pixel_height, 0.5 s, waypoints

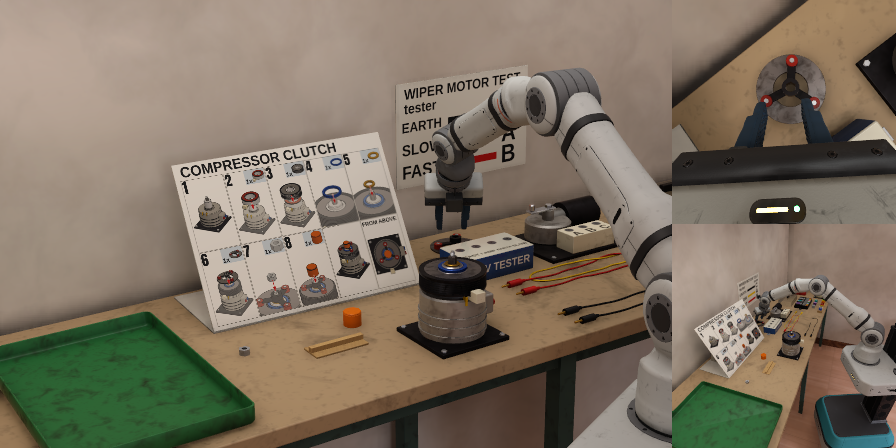R 210 715 2117, 2 87 49, 100 0 -4, 38. Base. Camera 781, -1 32 95, 100 3 0

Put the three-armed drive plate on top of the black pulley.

R455232030500514500500 B500500500
